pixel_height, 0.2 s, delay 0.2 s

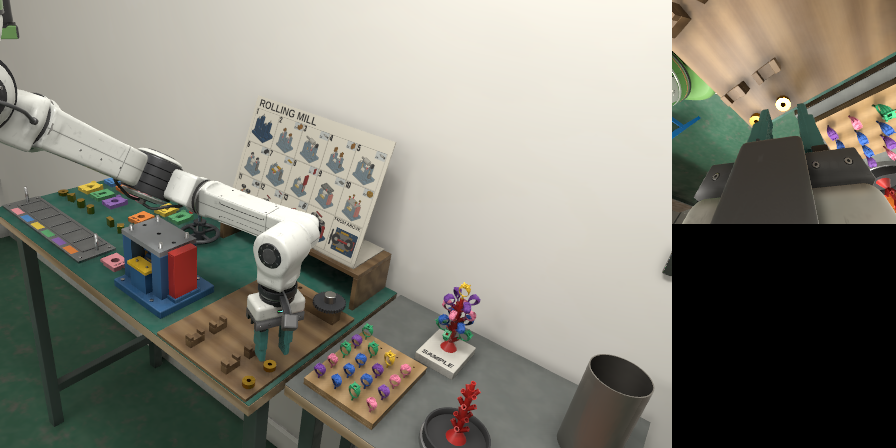R -39 680 778, 0 100 0, 87 0 50, 38. Base. Camera 741, 6 46 89, 99 -12 0

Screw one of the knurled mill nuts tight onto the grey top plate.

R270354046500500500500 B500500500
